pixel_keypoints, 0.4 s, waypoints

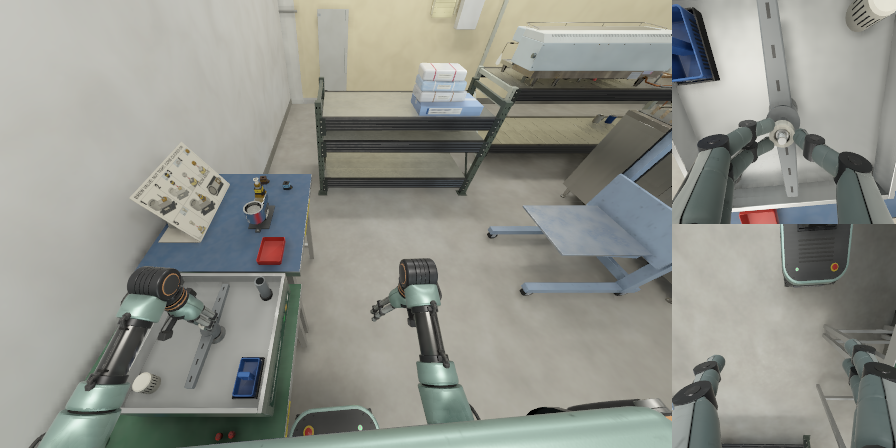R 191 274 708, 0 68 74, -100 5 -5, 126, tips 0 -75 146, 12 74 147, -12 74 147. L -389 287 667, 0 68 74, -98 -13 12, 19, tips 0 18 145, 12 -18 146, -12 -17 146. Base. Camera 1661, 0 -68 -74

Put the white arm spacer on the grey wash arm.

R569604499583628499537633499 L350624527366648523374650525t500490496i500509497m500507498 B500499500
